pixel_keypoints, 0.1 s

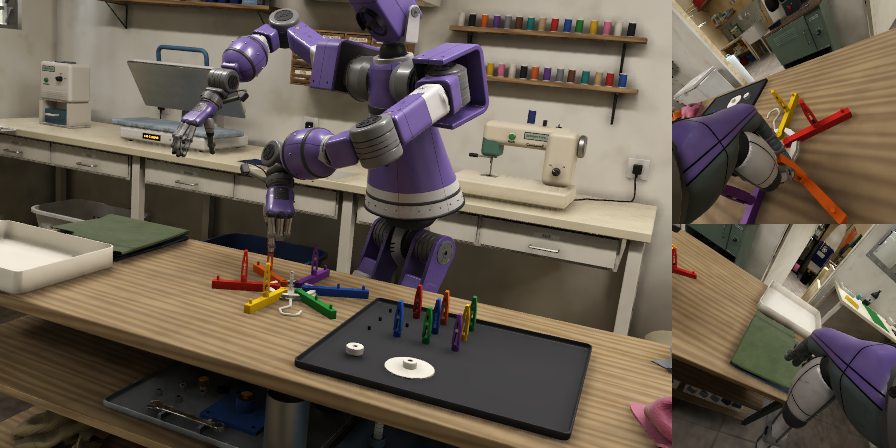R -382 -201 1968, -9 97 22, -56 13 -82, 96, tips 15 -12 123, 21 106 124, 4 106 125, -13 107 122. L -146 51 1607, -10 98 15, -20 -17 97, 0, tips 14 -38 123, 17 -58 125, 7 -44 65, -10 -37 60. Base. Camera 489, 9 -97 -22

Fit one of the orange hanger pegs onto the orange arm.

R364325500376389500346392500 L440460501t507470486i505530484m500500500r500499499
